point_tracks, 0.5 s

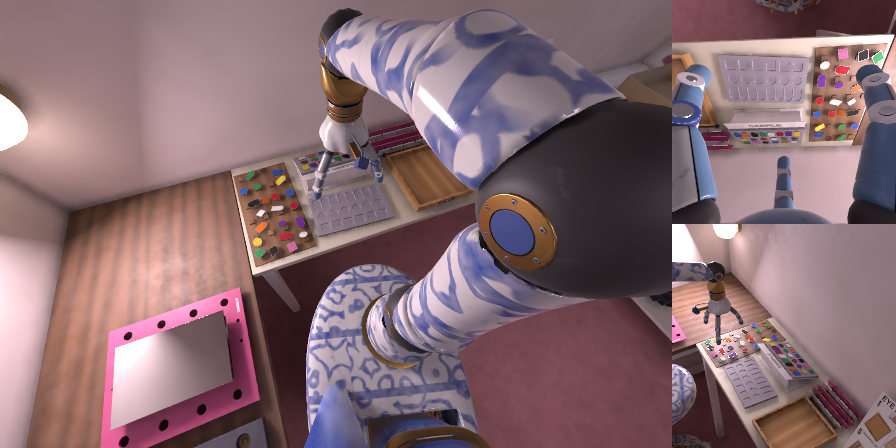R 15 -118 549, 0 49 87, -98 -18 10, 142, tips 0 -82 147, 71 41 147, -71 41 147. Base. Camera 720, 0 -49 -87
0: (343.0, 125.4, 0.444)
1: (377.8, 176.0, 0.541)
2: (306.5, 164.7, 0.557)
3: (0.000, -0.082, 0.147)
4: (0.071, 0.041, 0.147)
5: (-0.071, 0.041, 0.147)
base: (0.000, 0.000, 0.000)

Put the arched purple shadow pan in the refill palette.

0: (339.5, 126.7, 0.445)
1: (374.7, 178.0, 0.540)
2: (303.9, 165.3, 0.559)
